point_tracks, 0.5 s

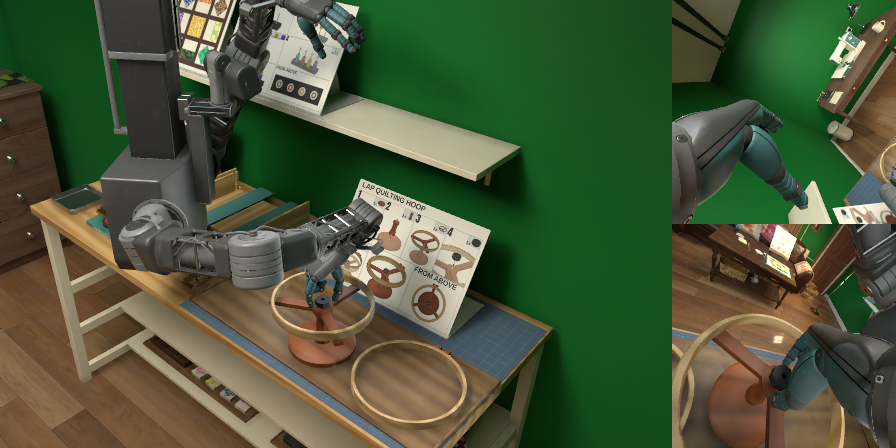R -30 182 1545, -3 86 51, -90 20 -39, 29, tips 15 17 124, 15 77 126, 6 43 74, -10 40 66. L 1 -354 1308, 54 72 43, -53 -10 84, 96, tips 15 12 123, 21 -106 124, 4 -106 125, -13 -107 122. Base. Camera 1098, 3 -86 -51
0: (323.3, 257.1, 1.483)
1: (331.6, 296.1, 1.554)
2: (313.2, 301.2, 1.535)
3: (0.015, 0.017, 0.124)
4: (0.015, 0.077, 0.126)
5: (0.006, 0.043, 0.074)
6: (-0.010, 0.040, 0.066)
10: (302.3, -2.7, 1.256)
11: (320.9, 52.5, 1.356)
12: (351.4, 44.9, 1.259)
13: (0.015, 0.012, 0.123)
14: (0.021, -0.106, 0.124)
15: (0.004, -0.106, 0.125)
16: (-0.013, -0.107, 0.122)
base: (0.000, 0.000, 0.000)

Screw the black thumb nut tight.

0: (323.1, 256.8, 1.484)
1: (329.8, 296.6, 1.552)
2: (315.0, 300.6, 1.537)
3: (0.015, 0.023, 0.124)
4: (0.015, 0.069, 0.126)
5: (0.006, 0.044, 0.074)
10: (302.3, -2.8, 1.256)
11: (320.9, 52.4, 1.356)
12: (351.4, 44.9, 1.259)
